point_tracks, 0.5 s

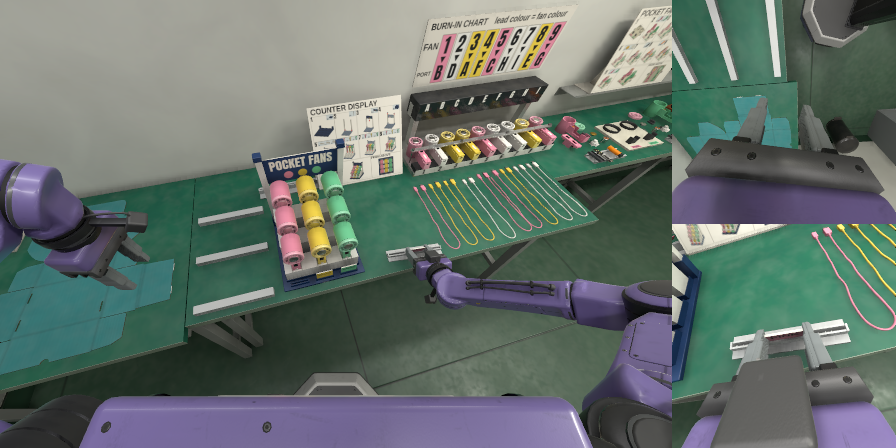R 264 88 829, -14 -38 91, 99 -13 9, 51. L -380 86 476, 0 58 81, 0 81 -58, 46. Base. Head 0 54. Camera 761, 0 -58 -81
0: (434.8, 270.6, 0.719)
1: (406.0, 251.6, 0.825)
2: (426.8, 248.5, 0.832)
10: (78.3, 234.2, 0.378)
11: (122.4, 286.2, 0.457)
12: (138.8, 253.8, 0.495)
base: (0.000, 0.000, 0.000)
head: (0.000, 0.949)

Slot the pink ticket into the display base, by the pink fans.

0: (436.3, 269.2, 0.706)
1: (408.5, 249.9, 0.812)
2: (426.1, 247.2, 0.818)
10: (78.2, 234.2, 0.378)
11: (122.4, 286.2, 0.457)
12: (138.8, 253.8, 0.495)
